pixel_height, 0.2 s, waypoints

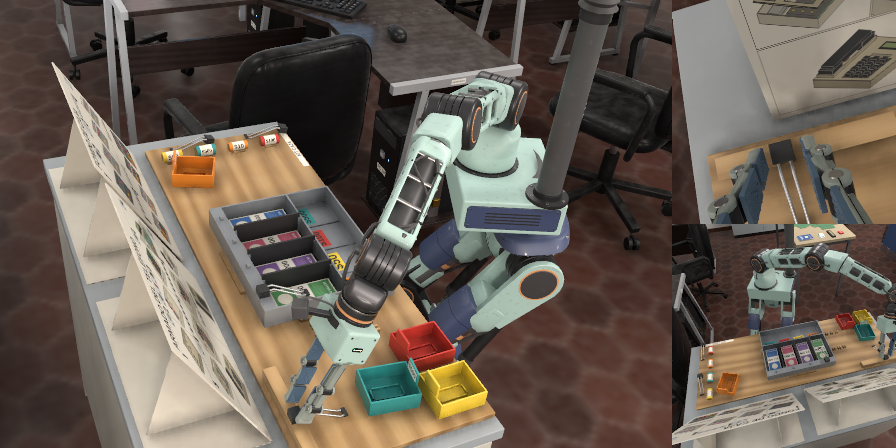R 20 1032 900, -37 91 -16, -41 0 91, 35. Base. Camera 1103, 4 60 80, 100 -7 0

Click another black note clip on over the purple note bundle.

R299404064500500500500
